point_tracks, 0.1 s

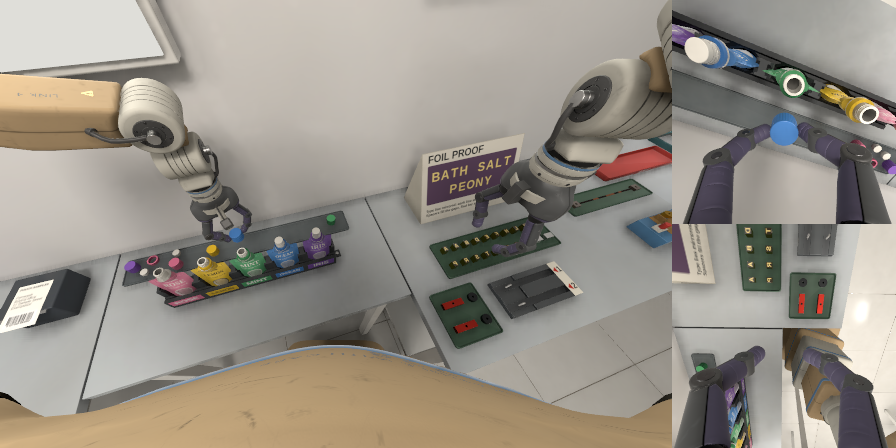R 278 18 407, 0 57 82, 26 79 -55, 41, tips 0 -29 146, 0 28 147. L -253 22 562, 0 57 82, -77 53 -37, 25, tips 0 21 146, 0 -21 146. Base. Head 0 55. Camera 644, 0 -57 -82
0: (536.2, 185.9, 0.309)
1: (477.6, 219.7, 0.424)
2: (499.1, 246.9, 0.390)
3: (0.000, -0.029, 0.146)
4: (0.000, 0.028, 0.147)
10: (212.9, 200.6, 0.464)
11: (225.7, 236.7, 0.554)
12: (242.5, 227.0, 0.571)
13: (0.000, 0.021, 0.146)
14: (0.000, -0.021, 0.146)
base: (0.000, 0.000, 0.000)
head: (0.001, 0.959)

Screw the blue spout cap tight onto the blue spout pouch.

0: (536.6, 186.1, 0.309)
1: (477.9, 219.8, 0.424)
2: (499.4, 247.0, 0.390)
4: (0.000, 0.029, 0.147)
10: (230.2, 195.3, 0.441)
11: (245.5, 233.5, 0.531)
12: (253.8, 224.2, 0.547)
13: (0.000, 0.016, 0.144)
14: (0.000, -0.012, 0.143)
head: (0.002, 0.959)
